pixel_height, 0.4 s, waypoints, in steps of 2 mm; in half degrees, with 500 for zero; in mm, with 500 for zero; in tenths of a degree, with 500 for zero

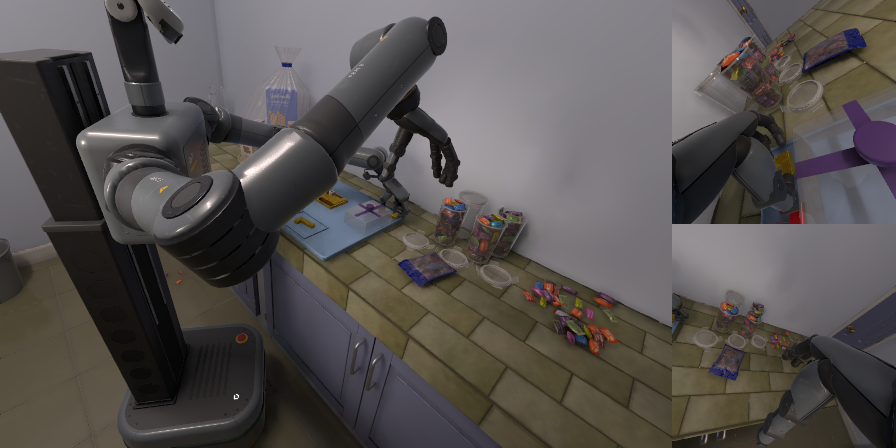R 169 226 547, 1 100 0, 98 -1 18, 96, tips 17 -11 123, 29 104 124, 6 105 125, -18 105 121. L 261 569 982, 0 100 1, -86 -1 50, 25, tips 17 -18 108, 27 -75 110, 6 -44 75, -13 -40 66. Base. Camera 1345, 4 54 84, 100 -8 0

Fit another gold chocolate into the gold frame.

R413173560t500500501i500500500m500499500r500500500 L392215384500500500499t500499500i500501500m500500499r500500500 B500500500
